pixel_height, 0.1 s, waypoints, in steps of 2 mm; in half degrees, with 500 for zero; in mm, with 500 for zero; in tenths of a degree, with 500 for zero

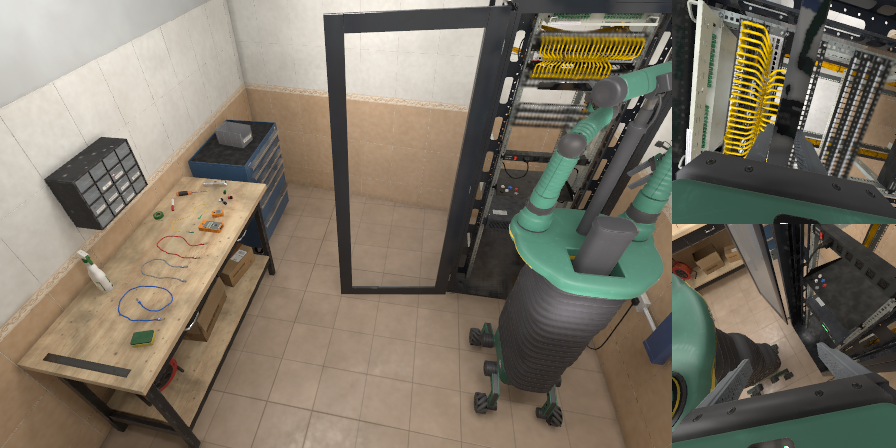R 1340 1101 1467, -50 84 24, 47 3 88, 110. L 1119 740 1692, 22 3 97, -1 100 -3, 36. Base. Camera 2442, -3 67 75, 100 5 0

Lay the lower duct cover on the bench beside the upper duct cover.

R630179671500500500500 L582109803479499505465 B500500500
